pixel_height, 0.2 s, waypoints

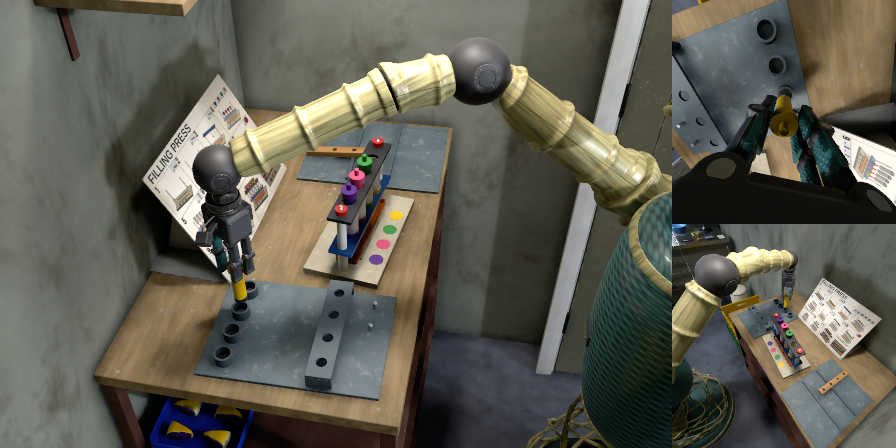R -229 991 1018, 1 100 0, -72 1 70, 31. Camera 1140, -2 66 75, 100 3 0

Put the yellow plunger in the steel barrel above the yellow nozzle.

R269201239500500501494
